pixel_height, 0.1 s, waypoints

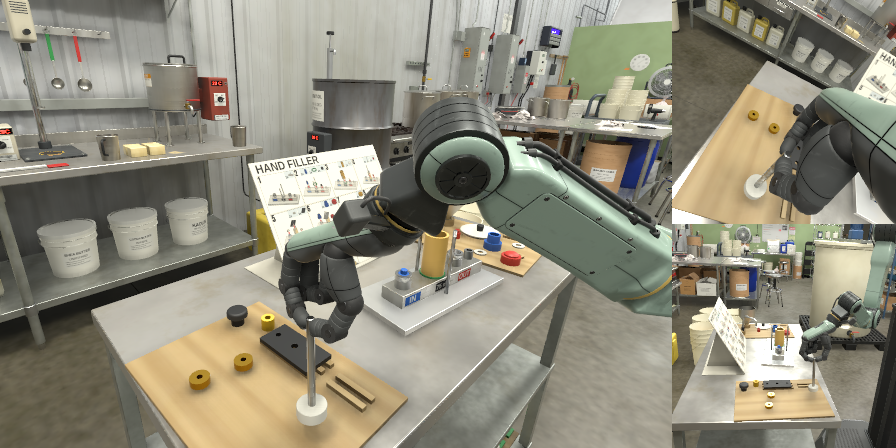R -23 275 371, -14 98 -11, -64 0 77, 0, tips 22 41 129, 25 65 131, 8 53 77, -13 50 69. Base. Camera 437, 1 36 93, 100 -3 0

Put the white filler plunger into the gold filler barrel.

R342259209500501500500t501507497i501493496m500501499r500501498 B500500499
